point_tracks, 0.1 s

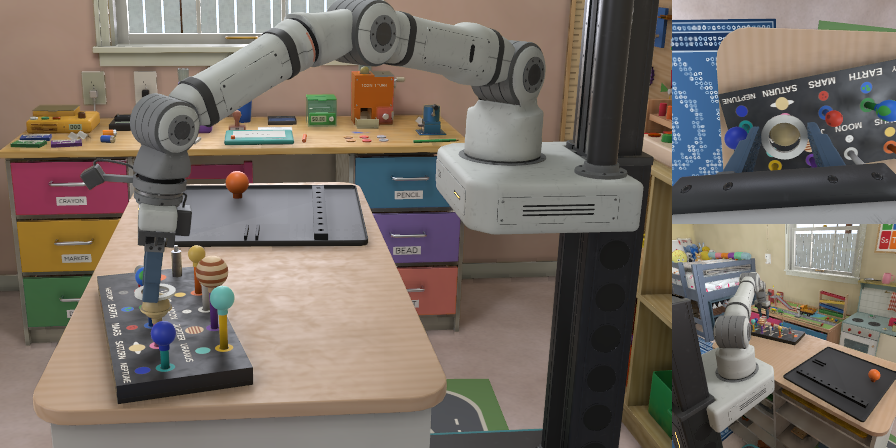R -253 83 1188, -14 95 27, -21 -29 93, 54. Base. Camera 553, 1 -95 -30
0: (157.2, 199.4, 1.156)
1: (150.0, 293.7, 1.154)
2: (149.4, 274.3, 1.223)
base: (0.000, 0.000, 0.000)

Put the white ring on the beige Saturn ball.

0: (157.5, 206.0, 1.159)
1: (150.3, 299.6, 1.158)
2: (149.6, 280.8, 1.224)
